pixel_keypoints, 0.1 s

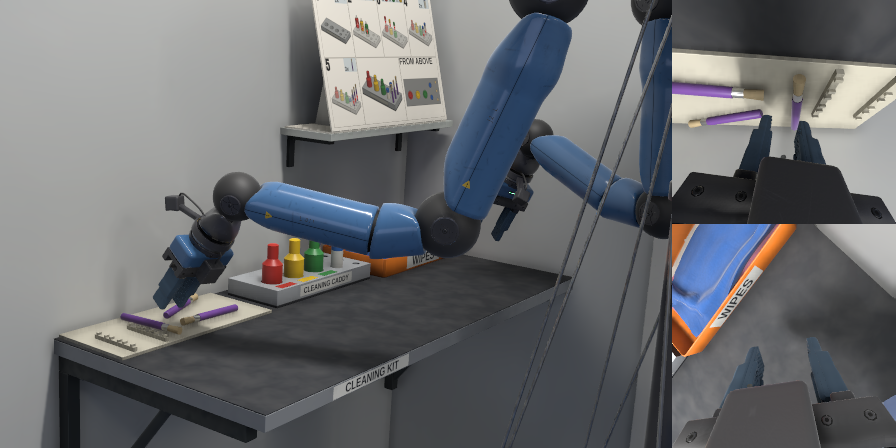R 309 13 2033, -37 82 44, 91 22 36, 50. L -267 119 1590, -53 72 45, -63 1 -77, 28. Base. Camera 517, 5 -98 -21

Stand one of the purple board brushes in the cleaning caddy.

R673436500 L361540498316621497336614499 B500500500
